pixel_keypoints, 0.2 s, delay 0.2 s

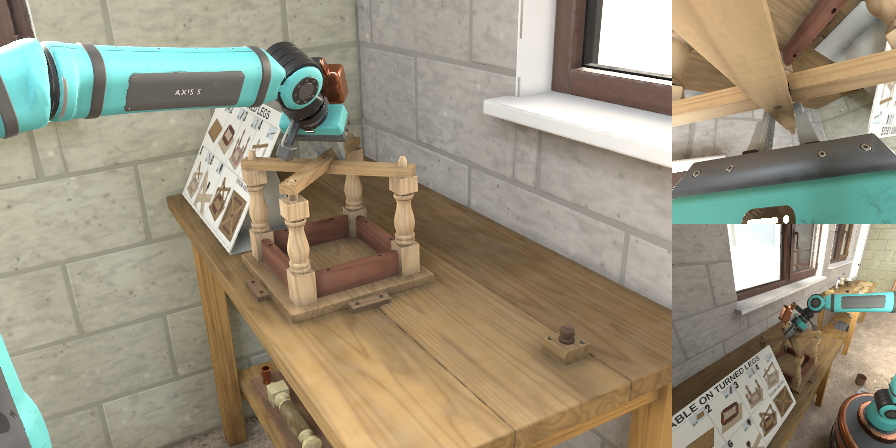R -9 -131 1198, 28 43 86, -94 -7 34, 27. Base. Camera 570, -7 -92 -39

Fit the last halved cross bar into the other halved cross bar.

R476333502504392503486391500 B500500500
